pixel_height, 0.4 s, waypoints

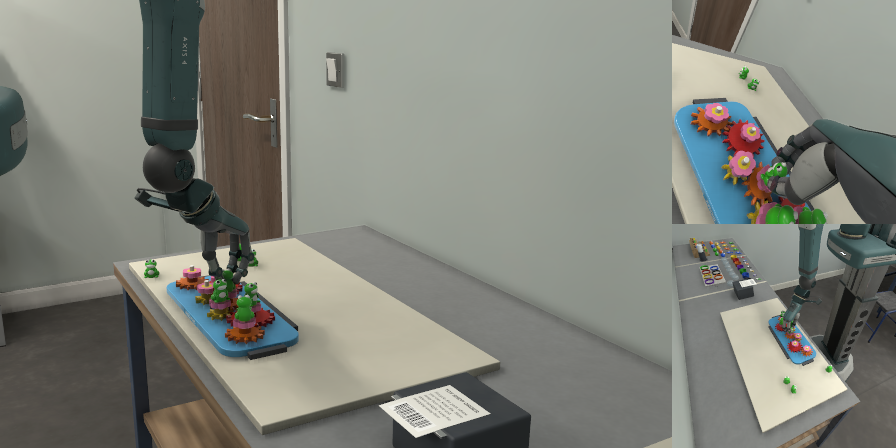R -184 420 1175, 0 100 0, 67 0 75, 10, tips 15 32 124, 24 58 125, 6 58 125. Base. Camera 503, 0 27 96, 100 0 0

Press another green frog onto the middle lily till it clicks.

R226275084500500500510t500495500i500506500m500506500
